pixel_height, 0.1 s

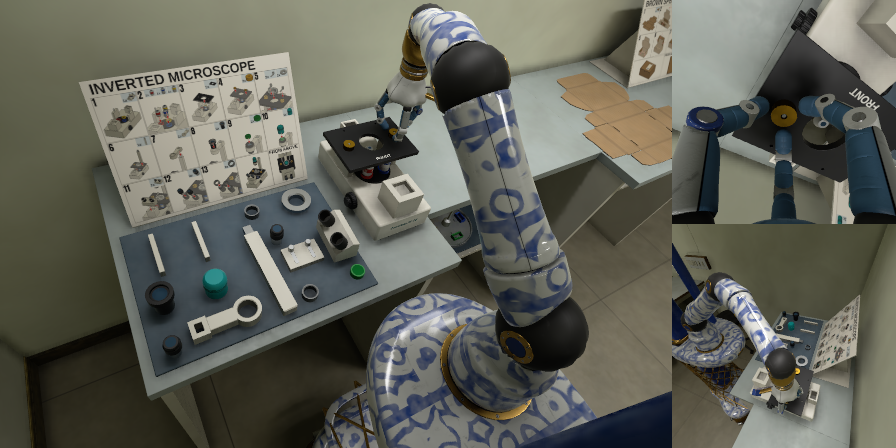R 226 601 776, 0 100 0, -86 0 -52, 34, tips 0 -25 147, 22 12 146, -22 12 146. Base. Camera 754, 11 78 62, 99 -14 0

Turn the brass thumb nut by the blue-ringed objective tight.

R394129151500446500501i500500500m500500500 B500500500
